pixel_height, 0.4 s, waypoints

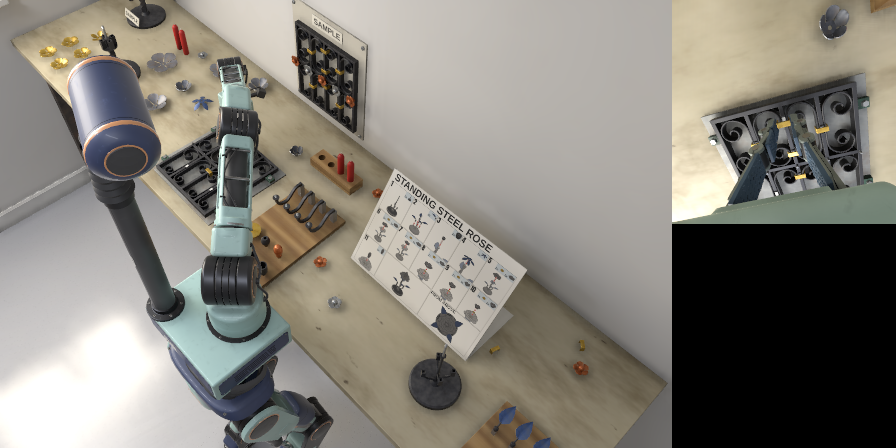R -298 1410 1392, 0 100 0, 67 0 -74, 22. Base. Camera 1468, 0 80 60, 100 0 0

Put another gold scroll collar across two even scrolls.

R242142054500500500478 B500500500
